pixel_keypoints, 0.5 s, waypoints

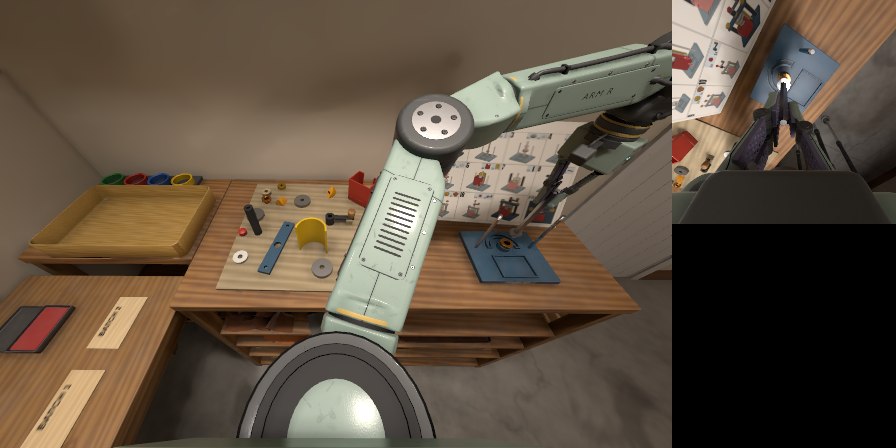R 473 -59 494, -1 66 75, 49 65 -57, 10. Base. Head 0 49. Camera 1338, 0 -66 -75

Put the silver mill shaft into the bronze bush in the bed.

R748401541700466527709474539 B500500500
